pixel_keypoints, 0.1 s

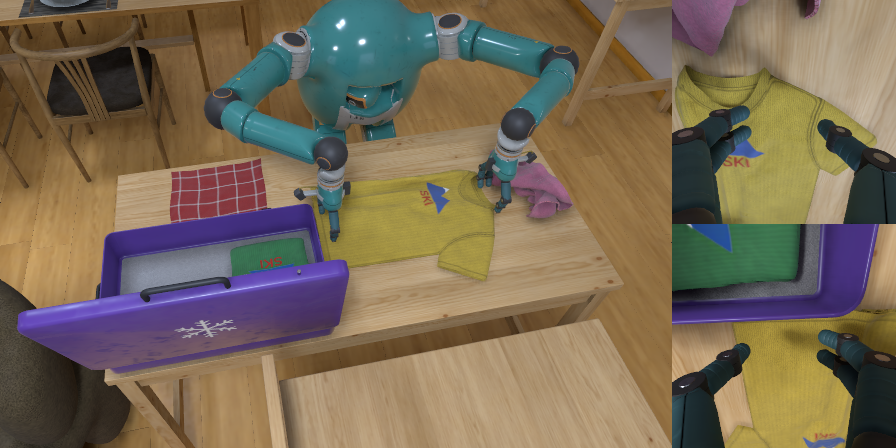R -15 -5 1281, -2 61 79, -21 -78 59, 70, tips 0 -44 146, 12 43 147, -12 43 147. L 400 -75 1334, -1 62 78, 21 77 -61, 70, tips 0 44 145, 12 -43 147, -12 -43 147. Base. Camera 1097, 1 -61 -79

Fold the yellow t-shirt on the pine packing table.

R494453509496518510489481506t500504500i500496500m500496500 L664411508658478510646443505t500496500i500504500m500504500 B500500500
